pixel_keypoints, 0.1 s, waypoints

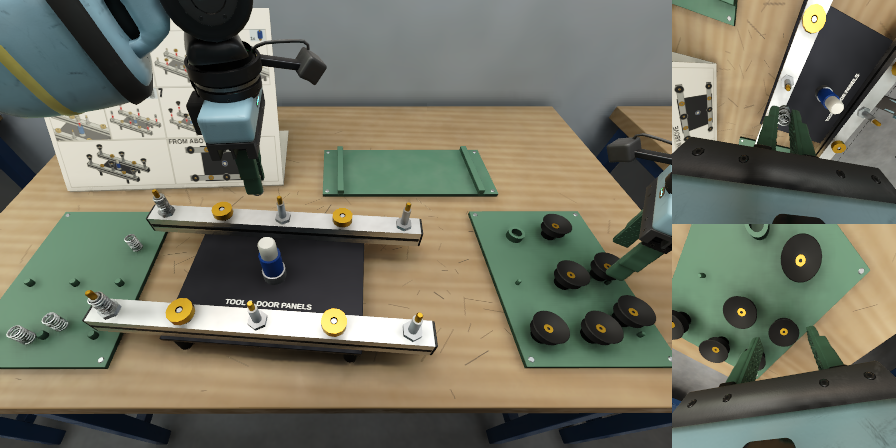R 407 43 444, 0 65 76, 60 -61 52, 60. L -107 -59 409, 0 65 76, 7 76 -65, 15. Base. Head 0 50. Camera 1282, 0 -65 -76

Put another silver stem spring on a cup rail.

R855451498780571498787516498 L421296502438438514439422491 B500500500 E500502
